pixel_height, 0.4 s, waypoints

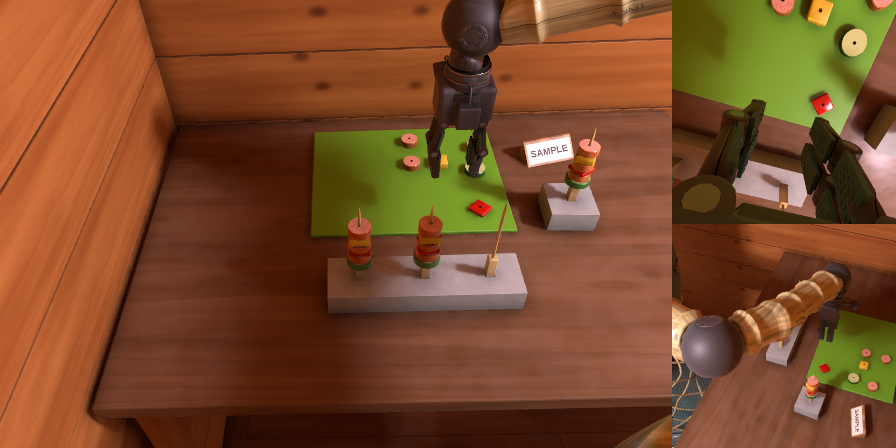R 168 582 699, -1 100 0, 100 1 0, 49. Base. Camera 725, -3 72 69, 100 4 0

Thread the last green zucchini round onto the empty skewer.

R479138079501500500500 B500500500
